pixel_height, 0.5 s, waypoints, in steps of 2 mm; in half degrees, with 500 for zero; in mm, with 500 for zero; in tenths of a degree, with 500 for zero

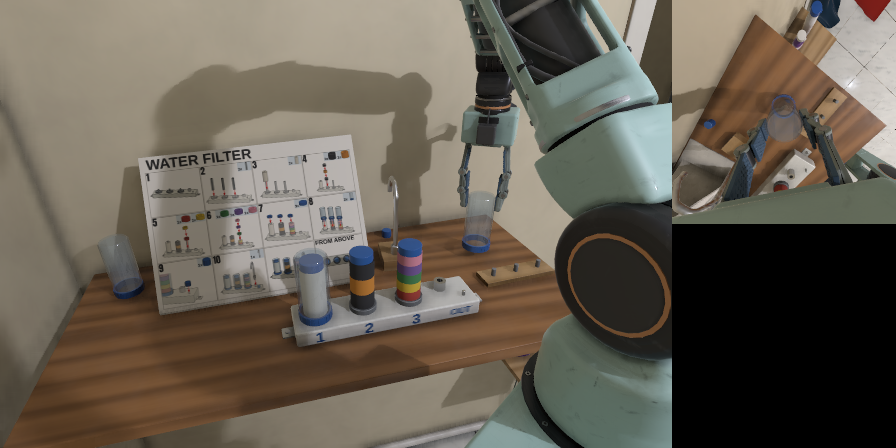R 283 373 791, 0 100 0, 90 0 -44, 55. Base. Camera 1367, -2 47 88, 100 5 0

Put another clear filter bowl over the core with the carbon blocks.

R439162555500435500490 B500500500
